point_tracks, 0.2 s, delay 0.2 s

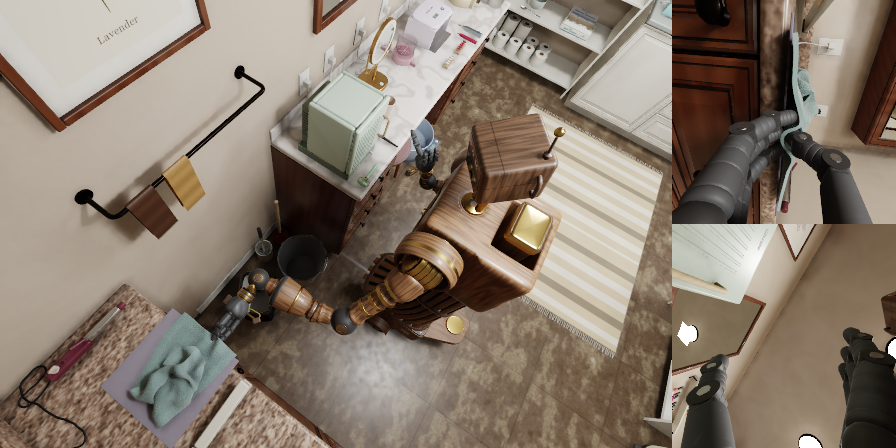R 342 -322 1350, -32 -55 -77, 32 71 -63, 126, tips 0 -75 145, 23 74 147, 0 74 147, -23 74 147. L -409 380 1150, -56 77 -30, 4 -34 -94, 0, tips 0 8 145, 23 5 144, 0 -8 148, -23 -4 147. Camera 2105, 10 -42 -90
0: (424.0, 163.2, 1.443)
1: (412.2, 132.8, 1.397)
2: (429.6, 153.0, 1.304)
3: (0.000, -0.075, 0.145)
4: (0.023, 0.074, 0.147)
5: (0.000, 0.074, 0.147)
6: (-0.023, 0.074, 0.147)
10: (237.6, 304.7, 1.187)
11: (214.1, 334.5, 1.141)
12: (215.8, 334.6, 1.160)
13: (0.000, 0.008, 0.145)
14: (0.023, 0.005, 0.144)
15: (0.000, -0.008, 0.148)
16: (-0.023, -0.004, 0.147)

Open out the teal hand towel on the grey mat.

0: (424.0, 163.2, 1.443)
1: (412.2, 132.8, 1.397)
2: (429.7, 153.0, 1.304)
10: (239.3, 302.9, 1.194)
11: (216.2, 332.6, 1.148)
12: (217.8, 332.8, 1.167)
13: (0.000, -0.021, 0.126)
14: (0.023, 0.015, 0.139)
15: (0.000, 0.013, 0.138)
16: (-0.023, 0.014, 0.138)
